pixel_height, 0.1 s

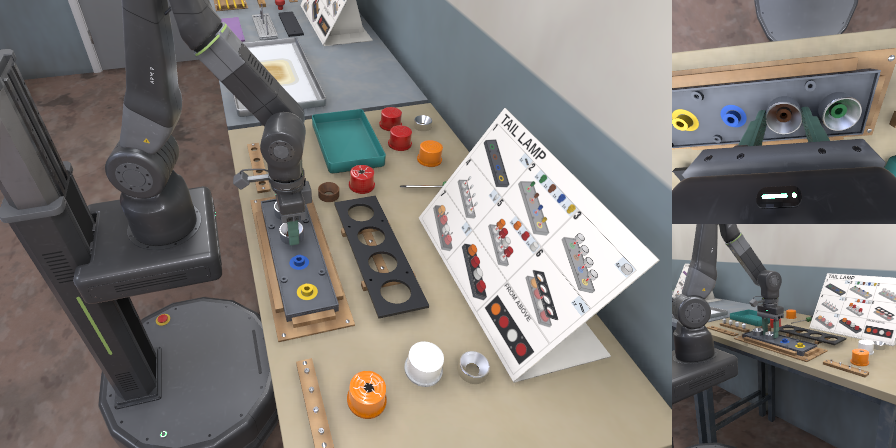R -94 719 742, 0 100 0, -24 0 97, 50. Base. Camera 760, 0 69 73, 100 0 0

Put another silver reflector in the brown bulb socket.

R291229040500499500515 B500500500
